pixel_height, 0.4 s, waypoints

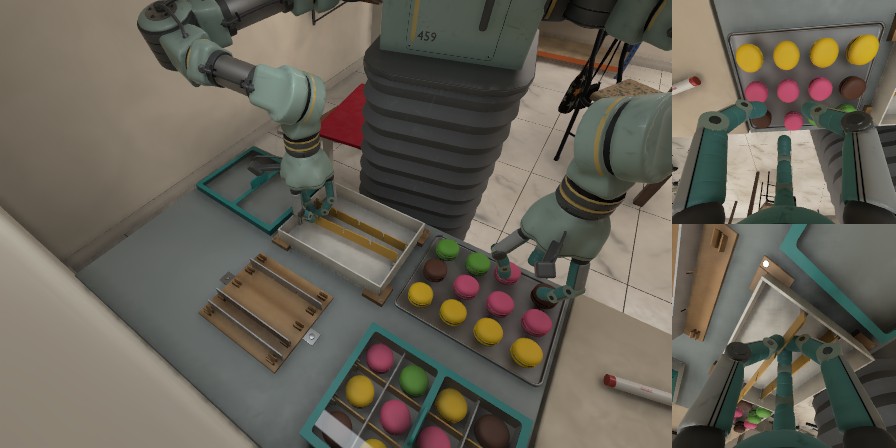R -55 493 459, 5 100 -8, 51 5 86, 0, tips 0 -8 147, 6 5 146, -6 4 146. L 279 434 277, 0 100 0, -99 0 15, 47, tips 0 32 147, 27 -16 147, -28 -16 147. Base. Camera 553, -2 75 66, 100 2 0

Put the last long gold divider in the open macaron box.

R313214055500503500501t499514492i488488491m513489490 L528272119500500500501t500501500i501500500m500500500 B500500500
